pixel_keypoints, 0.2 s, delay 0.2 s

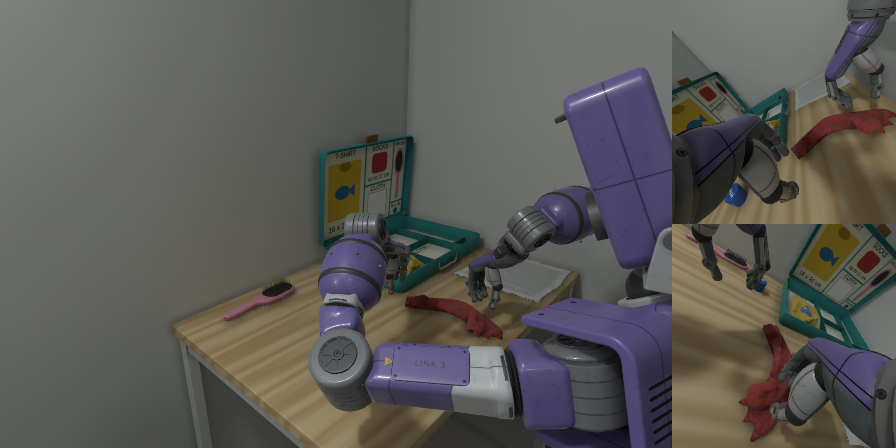R 345 177 993, 6 97 25, -44 -20 87, 32, tips 15 23 124, 21 71 125, 4 71 125, -13 71 122. L 139 136 996, 10 88 47, -46 46 -76, 39, tips 15 -20 124, 21 -74 125, 4 -74 125, -13 -75 122. Base. Camera 581, -2 -94 -33

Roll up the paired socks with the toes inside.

R663561464666641477646622482t500499501i500501500m500501500r500501500 L556519500553597497564574503t500500500i500501500m500500500r500500500 B500500500
